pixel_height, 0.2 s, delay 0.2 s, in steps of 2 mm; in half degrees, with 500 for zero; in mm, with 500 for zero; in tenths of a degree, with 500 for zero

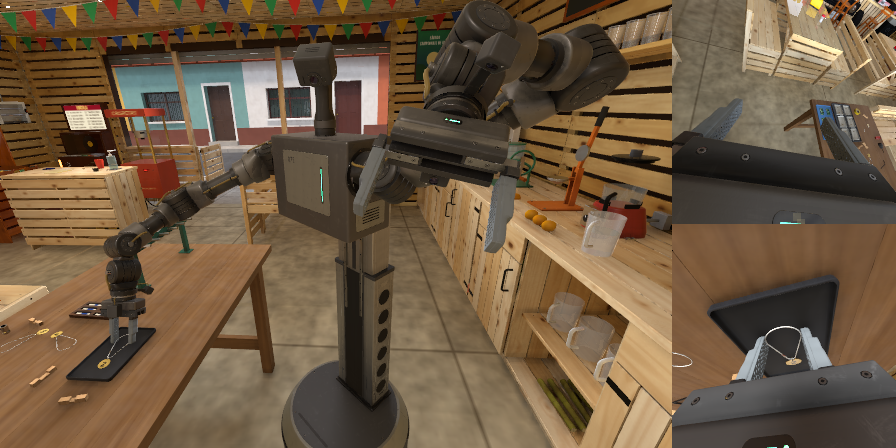R -673 646 733, -3 93 -37, 100 0 -8, 47. L 79 97 258, -37 57 -73, -93 -20 32, 110. Base. Camera 1467, -1 36 93, 100 3 0

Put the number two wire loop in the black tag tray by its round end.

R122338411501500501513 L424217685 B500500500
